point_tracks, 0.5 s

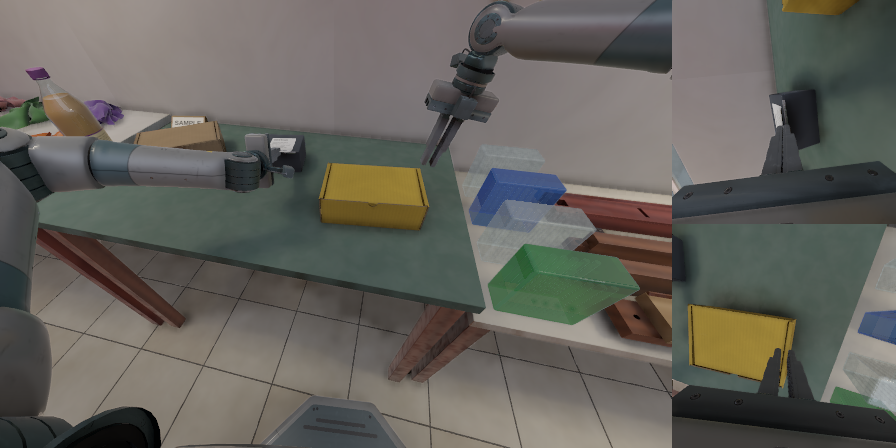R 235 -162 595, -17 67 72, 98 20 4, 12. L -186 -223 728, 5 -44 90, -2 90 44, 0. Base. Head 6 46. Camera 468, 0 -69 -72
0: (453.6, 110.5, 0.508)
1: (422.1, 157.4, 0.595)
2: (434.4, 160.1, 0.596)
10: (262.2, 158.5, 0.621)
11: (275.1, 154.2, 0.732)
12: (274.4, 147.5, 0.724)
base: (0.000, 0.000, 0.000)
head: (0.100, 0.800)

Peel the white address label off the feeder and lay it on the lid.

0: (453.9, 110.3, 0.507)
1: (422.2, 157.2, 0.593)
2: (434.5, 159.9, 0.595)
10: (253.7, 136.3, 0.558)
11: (269.3, 135.5, 0.671)
12: (268.5, 127.8, 0.662)
head: (0.099, 0.800)
